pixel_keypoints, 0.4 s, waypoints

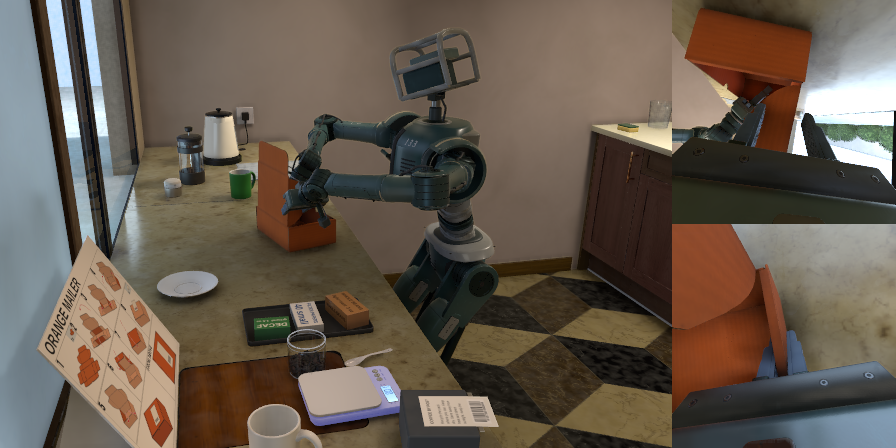R -189 -24 1993, -51 86 1, -49 -29 82, 9. L -117 -41 1740, -38 29 88, -89 13 -43, 50. Base. Camera 692, 0 -94 -34

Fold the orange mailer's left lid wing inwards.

R460447502442496504439493500 L461453517443474521452472512 B500500500
